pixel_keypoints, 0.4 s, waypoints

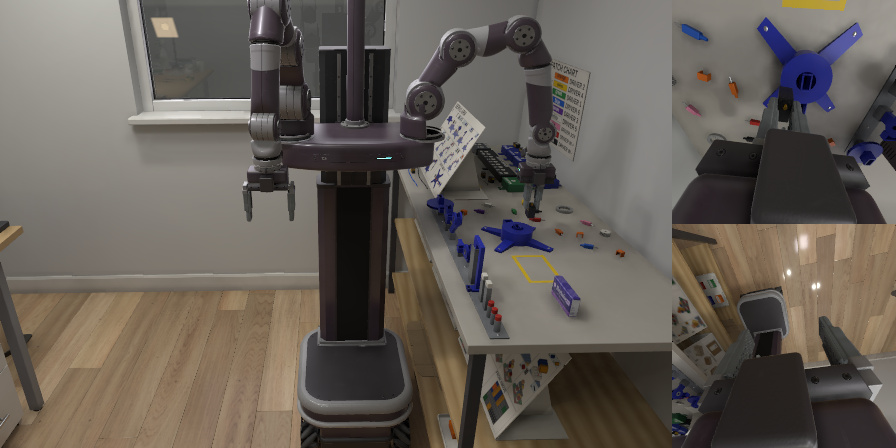R -163 -23 1318, 0 91 42, -100 1 -1, 94. L 584 -60 1579, 2 90 43, -99 -4 11, 19. Base. Camera 725, -1 -91 -42

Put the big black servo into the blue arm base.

R431417500457485500411485500 L679416536670471534677471537
